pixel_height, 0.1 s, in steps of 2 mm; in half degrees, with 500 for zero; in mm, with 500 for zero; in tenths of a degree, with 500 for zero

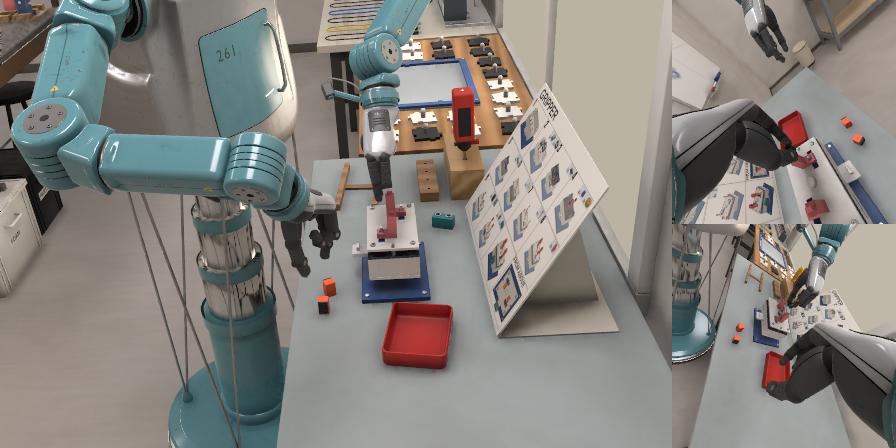R -80 582 892, 0 100 1, 56 -1 83, 19, tips 15 23 124, 15 70 125, 7 44 74. L 19 606 1124, -1 100 0, -5 0 100, 2, tips 15 -35 125, 16 -59 126, 7 -44 70. Base. Camera 1599, -4 51 86, 100 9 0

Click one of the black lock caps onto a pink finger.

R314258509500500500501t500501500i500500500m500500500 L377207480500507499498t500495499i500505499m500500500
